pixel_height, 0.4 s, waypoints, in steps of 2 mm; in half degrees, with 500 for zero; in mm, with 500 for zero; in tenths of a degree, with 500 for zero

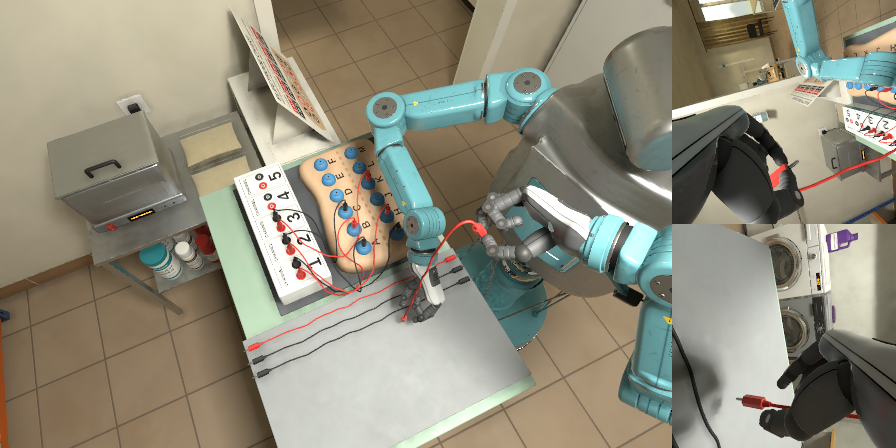R 143 949 245, -47 81 -35, 59 -1 -81, 17, tips 15 25 125, 15 70 126, 7 43 74. L 173 511 237, -84 53 -5, 6 0 -100, 1, tips 18 -35 106, 19 -57 107, 7 -44 63. Base. Camera 1896, -3 89 45, 100 3 0

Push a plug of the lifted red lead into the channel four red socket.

R405315461500500500501t500500500i500500499m500500500 L474233693500500500499t501493497i502509495m500499500 B500500500
